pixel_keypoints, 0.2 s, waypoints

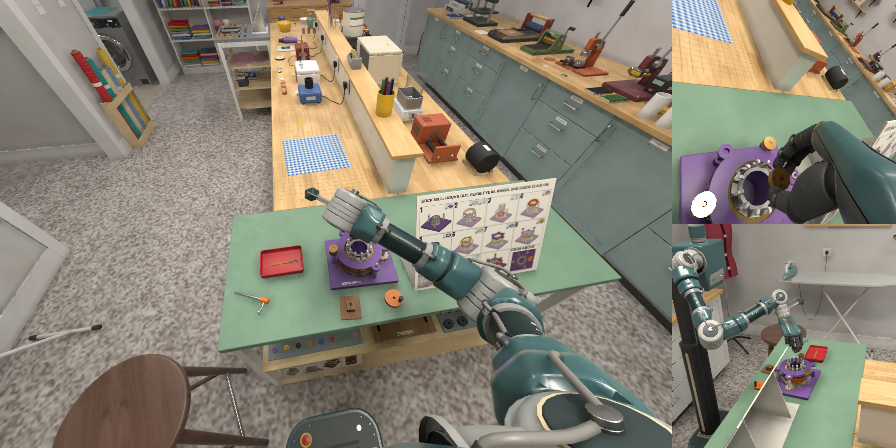R 63 21 708, 0 63 78, 57 -64 52, 19, tips 16 29 124, 24 63 125, 6 63 125, -10 43 56, -22 42 51. Base. Head -10 50. Camera 729, 0 -64 -77

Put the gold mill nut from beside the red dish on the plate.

R542486482534532489539524477t500515495i499493498m500490496r500500500l501500500 B500500500
